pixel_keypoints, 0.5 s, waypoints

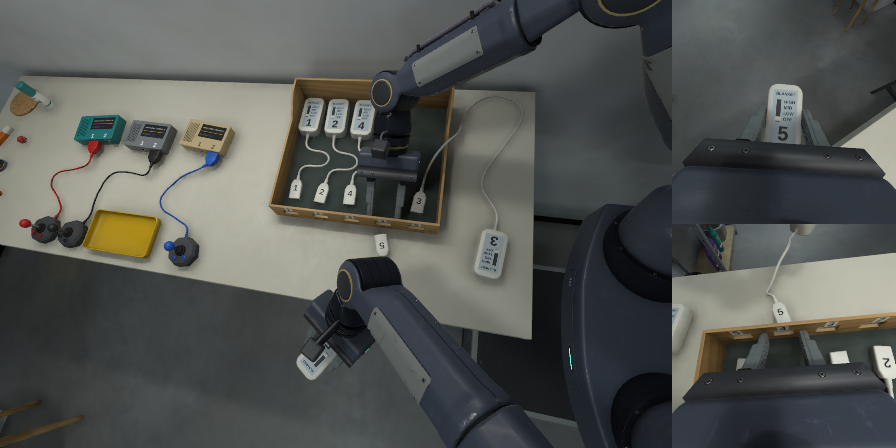R 97 -27 670, -2 89 45, -97 -13 22, 44. L -25 231 602, -31 68 66, -69 -64 34, 49. Camera 672, -17 -31 -94

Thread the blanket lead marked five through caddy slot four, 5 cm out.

R552391500 L504650490472678489494718494
